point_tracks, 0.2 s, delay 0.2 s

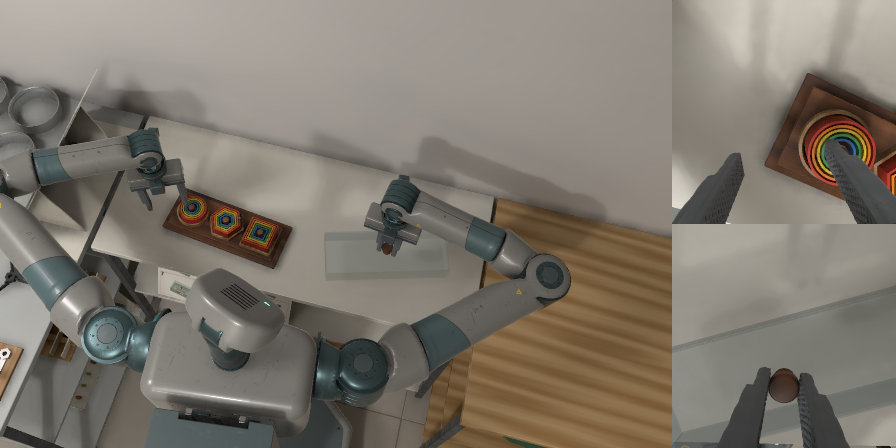R 128 59 1653, -4 43 90, 93 34 -12, 27. L -439 -58 1725, -4 43 90, 98 -17 12, 79. Base. Camera 1633, 4 -43 -90
0: (392.1, 226.4, 1.544)
1: (377.7, 243.7, 1.656)
2: (395.5, 250.2, 1.650)
10: (156.5, 178.2, 1.617)
11: (185.2, 197.6, 1.731)
12: (146.7, 204.1, 1.719)
base: (0.000, 0.000, 0.000)

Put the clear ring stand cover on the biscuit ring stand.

0: (343.2, 210.3, 1.533)
1: (334.1, 228.9, 1.644)
2: (347.5, 235.4, 1.638)
10: (113.4, 179.7, 1.619)
11: (144.8, 199.0, 1.734)
12: (106.1, 205.5, 1.721)
base: (0.000, 0.000, -0.001)
